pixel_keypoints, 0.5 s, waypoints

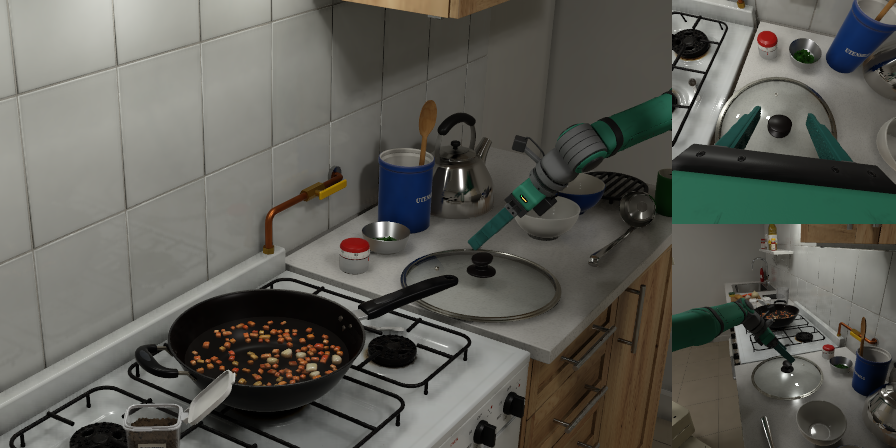R 296 19 2131, -55 58 60, 52 -33 79, 85. Camera 983, 2 -92 -40

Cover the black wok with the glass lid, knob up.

R685476504
